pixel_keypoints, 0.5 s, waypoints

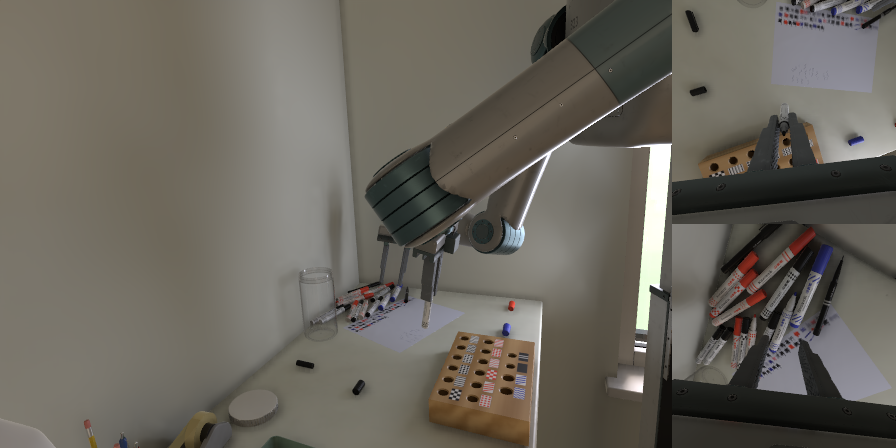R 173 175 1282, -15 98 12, 98 17 -10, 46. L 210 155 923, -1 89 45, 57 -37 74, 15. Base. Camera 530, -8 -98 -21

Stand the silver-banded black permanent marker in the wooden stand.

R567532530558586540579585535 L616541461621619427615626431 B500500500
